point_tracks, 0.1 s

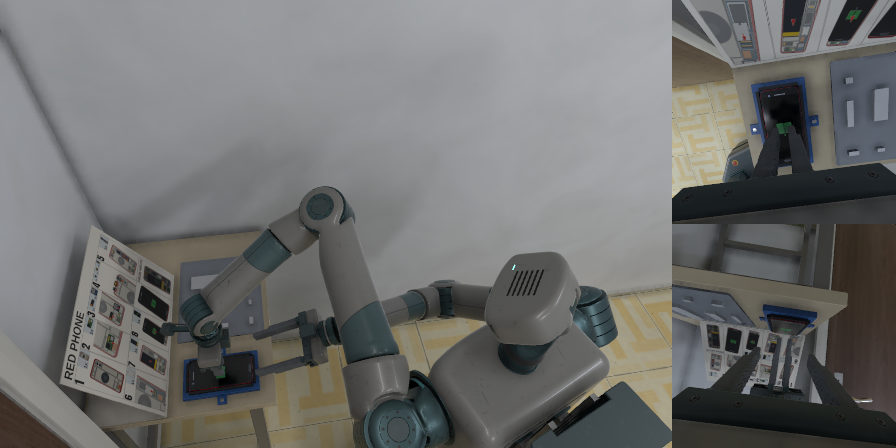R -189 322 1197, -94 32 13, 17 75 -63, 86. L -295 358 1213, -4 65 76, -16 -75 64, 16. Base. Camera 1225, 4 -65 -76
0: (303.9, 338.7, 1.181)
1: (257.6, 333.4, 1.231)
2: (260.5, 372.8, 1.164)
10: (210.3, 343.2, 1.122)
11: (217.7, 358.5, 1.224)
12: (217.8, 372.0, 1.201)
base: (0.000, 0.000, 0.000)

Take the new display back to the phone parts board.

0: (303.5, 338.9, 1.181)
1: (257.2, 333.6, 1.231)
2: (260.0, 373.1, 1.163)
10: (210.7, 344.2, 1.127)
11: (218.0, 359.3, 1.229)
12: (218.2, 372.8, 1.206)
